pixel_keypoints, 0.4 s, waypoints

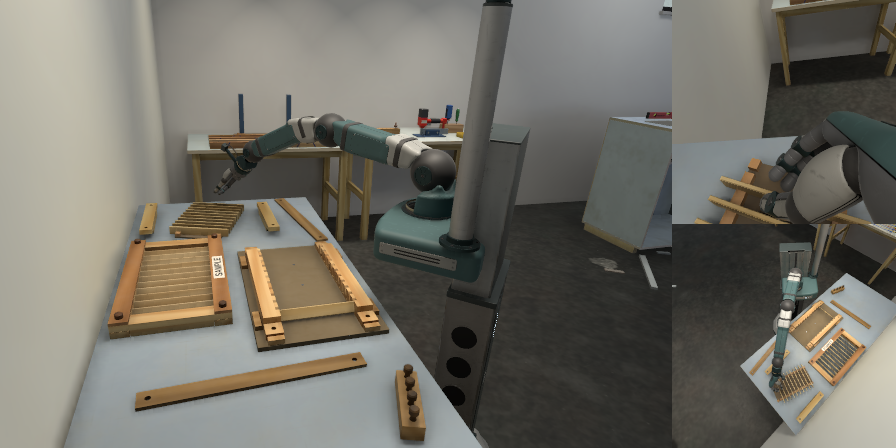R -440 -128 1676, -71 70 7, 0 -11 99, 13, tips 15 33 125, 21 60 126, 4 61 125. Base. Camera 617, 5 -93 -37

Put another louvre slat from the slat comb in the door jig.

R404414498380448495383447502t499500500i500499500m500501501 B509500493
